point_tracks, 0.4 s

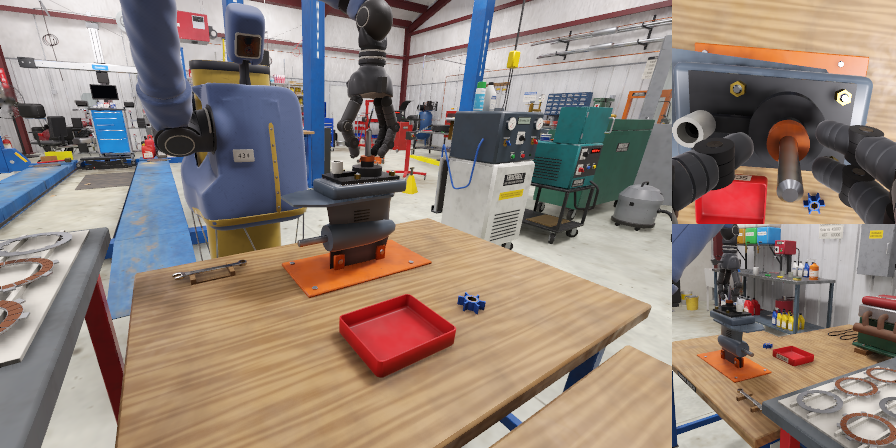R 74 -181 742, -2 94 34, 87 -15 48, 45, tips 0 -35 176, 15 33 178, -15 33 178. Camera 384, 2 -94 -33
0: (369.2, 93.2, 0.701)
1: (354.7, 147.9, 0.726)
2: (377.0, 147.0, 0.757)
3: (0.000, -0.035, 0.176)
4: (0.015, 0.033, 0.178)
5: (-0.015, 0.033, 0.178)

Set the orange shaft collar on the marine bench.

0: (368.7, 97.5, 0.705)
1: (354.3, 151.8, 0.730)
2: (376.7, 150.7, 0.761)
4: (0.015, 0.034, 0.178)
5: (-0.015, 0.034, 0.178)
